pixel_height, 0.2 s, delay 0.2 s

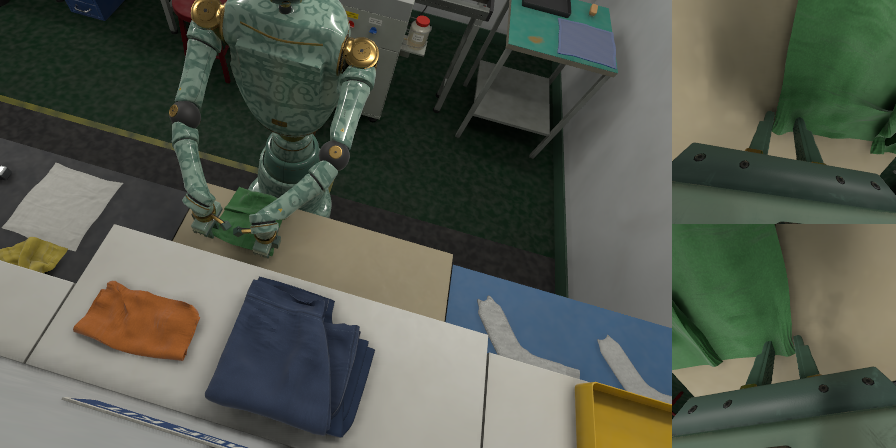R -305 1184 560, 0 100 -1, -32 0 -95, 28. L -112 1184 495, 0 100 0, 27 0 96, 28. Base. Camera 1198, 9 89 46, 99 -10 0

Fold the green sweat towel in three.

R213230011500500500488 L268249011500500500487 B500500500
